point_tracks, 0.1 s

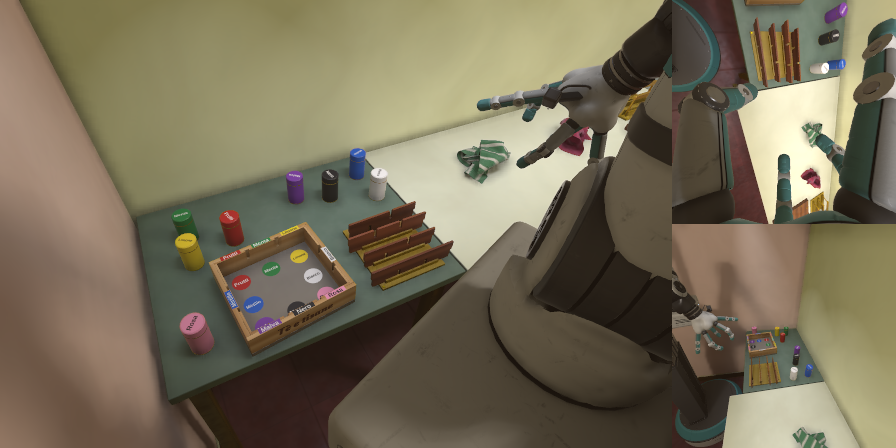R 347 -146 659, -29 37 88, 56 -68 47, 93, tips 0 -60 147, 112 -37 130, 30 42 147, -30 42 147, -112 -37 130. Base. Camera 786, 1 -70 -71
0: (598.2, 92.2, 0.553)
1: (525.0, 158.3, 0.632)
2: (545.2, 120.5, 0.685)
3: (0.000, -0.060, 0.147)
4: (0.112, -0.037, 0.130)
5: (0.030, 0.042, 0.147)
6: (-0.030, 0.042, 0.147)
7: (-0.112, -0.037, 0.130)
base: (0.000, 0.000, 0.000)

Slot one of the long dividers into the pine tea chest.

0: (571.4, 76.4, 0.567)
1: (511.1, 145.8, 0.645)
2: (520.0, 112.6, 0.694)
3: (0.000, -0.052, 0.147)
4: (0.112, -0.037, 0.129)
5: (0.023, 0.032, 0.147)
6: (-0.023, 0.032, 0.147)
7: (-0.112, -0.037, 0.129)
